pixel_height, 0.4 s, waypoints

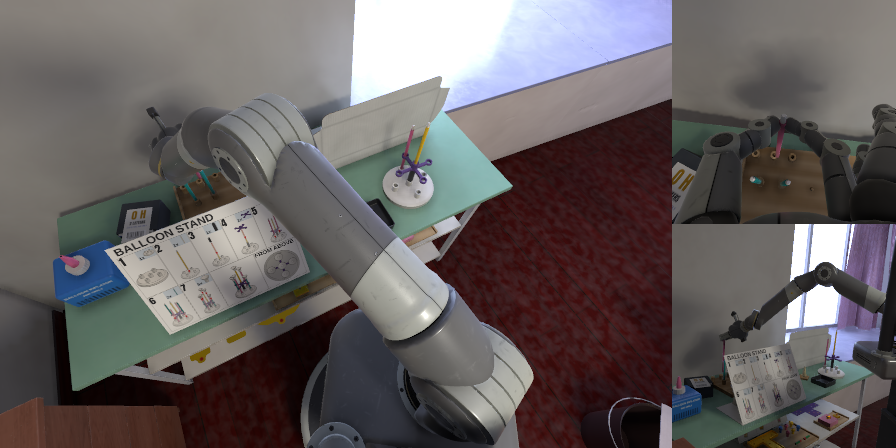R -452 688 664, -40 52 75, 87 -5 49, 3, tips 0 -16 174, 30 116 164, 0 10 177, -30 116 164. Camera 939, 0 87 49, 100 0 0

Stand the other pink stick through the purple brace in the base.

R199127290499505499497t500525488i500487509m500463477r500488509
